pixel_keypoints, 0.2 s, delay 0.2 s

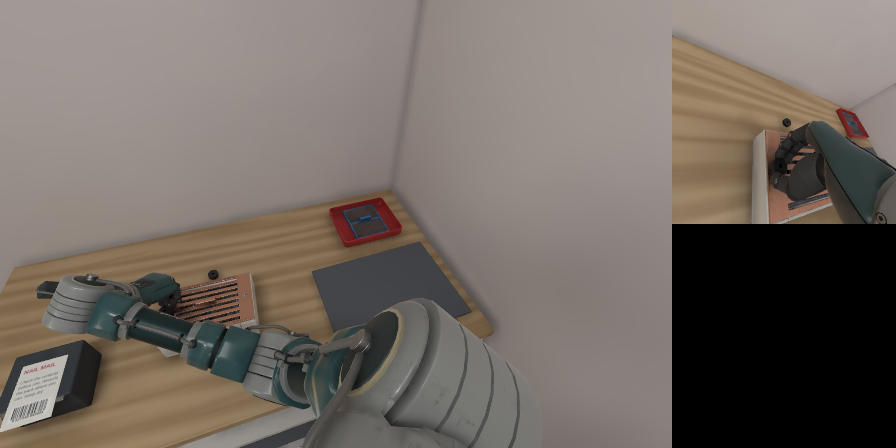R -378 188 682, 0 72 69, 24 -67 70, 19, tips 15 29 124, 24 64 125, 6 63 125, -10 43 56, -22 41 50. Base. Head -64 44. Camera 693, 0 -72 -69

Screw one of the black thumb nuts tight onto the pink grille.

R305577500325640496333612504t499497501i500503500m500502500r500499500l500500500 B500500500
